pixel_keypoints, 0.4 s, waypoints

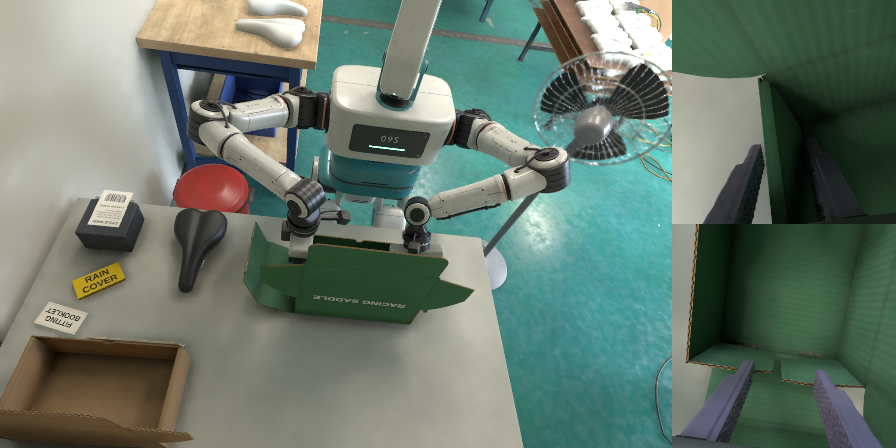R -89 100 993, -12 58 81, -4 81 -59, 62. L 205 214 1055, 3 95 31, -99 0 12, 43. Base. Camera 1781, 12 -57 -81

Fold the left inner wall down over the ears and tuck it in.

R465522506464538508460585505 L576563515567627509587626510
